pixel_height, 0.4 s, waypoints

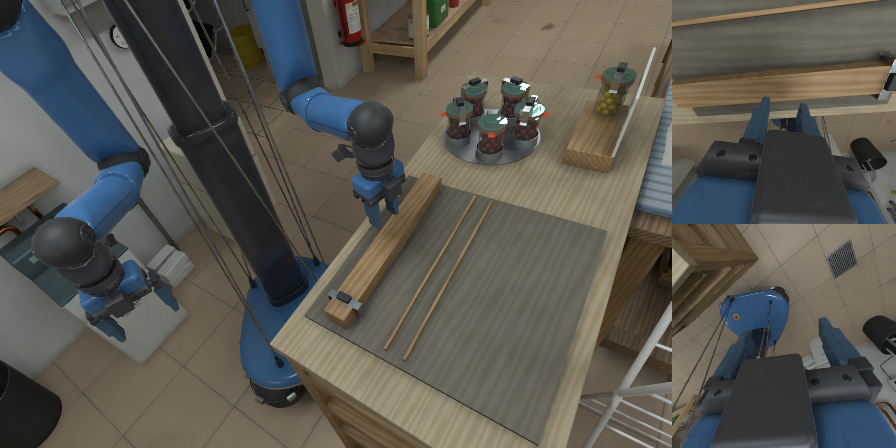R -470 584 365, 0 100 0, -86 0 -52, 94. L -12 602 567, 1 100 1, -77 1 -64, 40. Base. Camera 719, -14 73 67, 98 19 0

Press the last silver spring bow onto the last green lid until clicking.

L346277094499472501500 B500500500
